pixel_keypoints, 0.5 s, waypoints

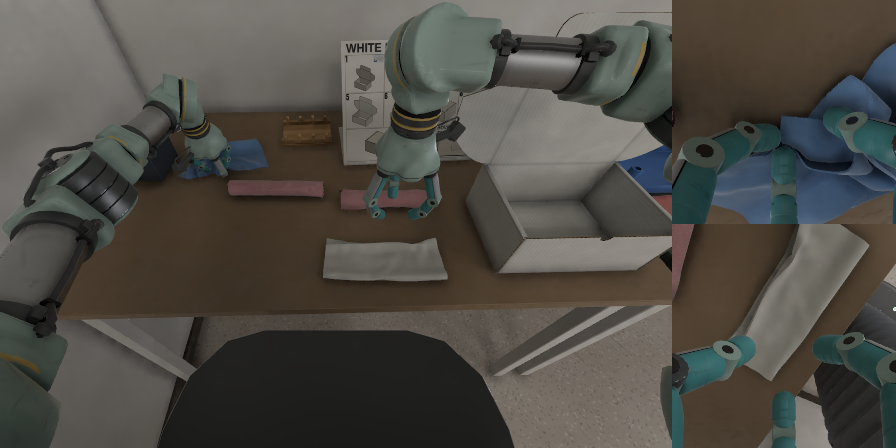R 101 -32 501, 0 64 77, 0 77 -64, 46, tips 0 -31 147, 27 15 146, -27 15 146. L -310 -152 796, 0 40 92, -100 4 -2, 25, tips 0 39 147, 10 -6 146, -10 -6 147. Base. Head 0 50. Camera 534, 0 -64 -77

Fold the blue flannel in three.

R571382500556449503561494497i500500500m500500500 L367371499378416500392415499t500492503i500500500m500500500 B499500500 E501500
